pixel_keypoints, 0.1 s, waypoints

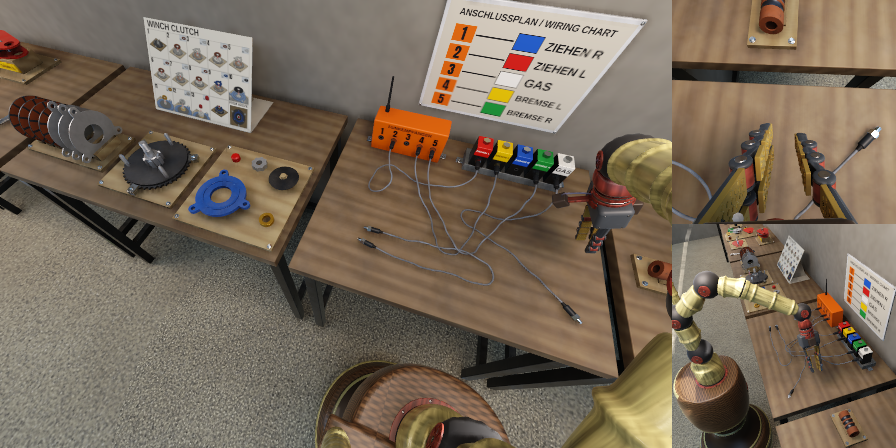R 613 41 693, 41 55 73, -24 83 -50, 25. Base. Camera 736, 0 -52 -85

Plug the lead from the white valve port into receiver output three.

R772500472755538468753561470 B500501500
